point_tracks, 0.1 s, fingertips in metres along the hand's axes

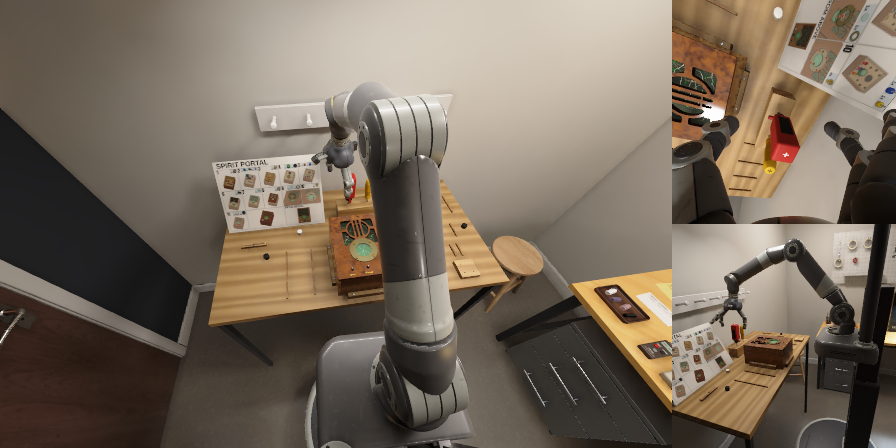R 8 -171 894, -3 52 85, -46 -77 45, 118, tips 0 -74 176, 30 124 157, 0 67 178, -30 125 157. Base. Head -5 50. Camera 823, 0 -64 -77
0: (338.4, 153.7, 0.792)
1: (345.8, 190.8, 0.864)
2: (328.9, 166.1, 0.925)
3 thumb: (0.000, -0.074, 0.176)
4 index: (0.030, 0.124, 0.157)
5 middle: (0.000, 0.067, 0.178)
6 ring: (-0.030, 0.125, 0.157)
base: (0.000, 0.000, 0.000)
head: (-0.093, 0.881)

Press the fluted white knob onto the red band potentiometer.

0: (334.9, 157.2, 0.792)
1: (342.3, 192.0, 0.869)
2: (325.3, 171.3, 0.920)
3 thumb: (0.000, -0.067, 0.176)
4 index: (0.030, 0.125, 0.157)
5 middle: (0.000, 0.054, 0.178)
6 ring: (-0.030, 0.124, 0.156)
head: (-0.094, 0.881)
